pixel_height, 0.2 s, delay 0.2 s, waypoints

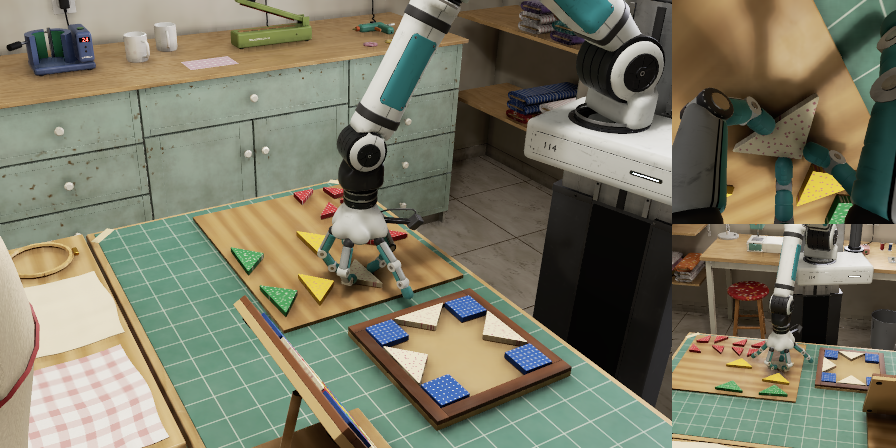R 46 711 1144, 0 100 0, -88 0 -48, 38, tips 0 -27 132, 110 -36 132, 16 22 132, -15 21 132, -108 -35 134. Base. Camera 727, 0 47 88, 100 -1 0

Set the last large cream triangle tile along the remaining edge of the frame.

R363261055501500500485t500503499i492503506m499498499r501498499l503500501 B501500500
